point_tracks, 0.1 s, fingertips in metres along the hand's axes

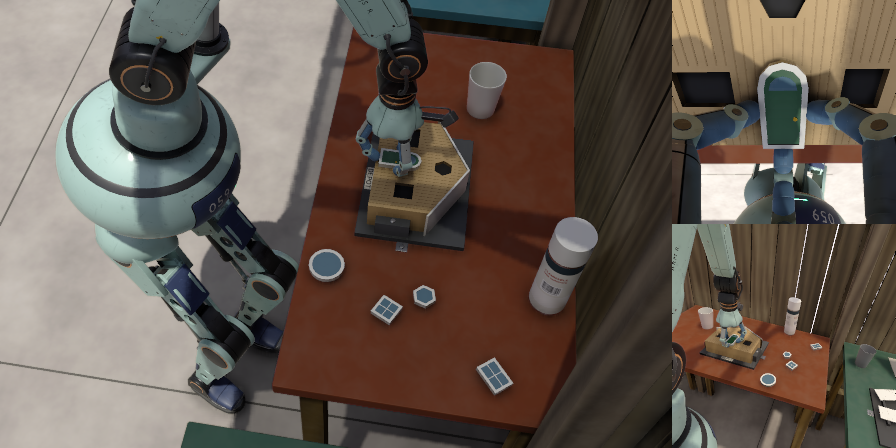R 98 -120 1399, 0 57 82, -64 63 -44, 41, tips 0 -30 146, 25 14 146, -24 13 146. Base. Camera 1968, 0 -57 -82
0: (394.9, 108.9, 1.301)
1: (400.8, 145.5, 1.413)
2: (379.8, 165.8, 1.386)
3 thumb: (0.000, -0.030, 0.146)
4 index: (0.025, 0.014, 0.146)
5 middle: (-0.024, 0.013, 0.146)
base: (0.000, 0.000, 0.000)

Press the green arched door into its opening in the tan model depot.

0: (394.7, 109.5, 1.302)
1: (401.2, 145.5, 1.414)
2: (379.3, 166.8, 1.386)
3 thumb: (0.000, -0.031, 0.146)
4 index: (0.026, 0.014, 0.146)
5 middle: (-0.025, 0.014, 0.146)
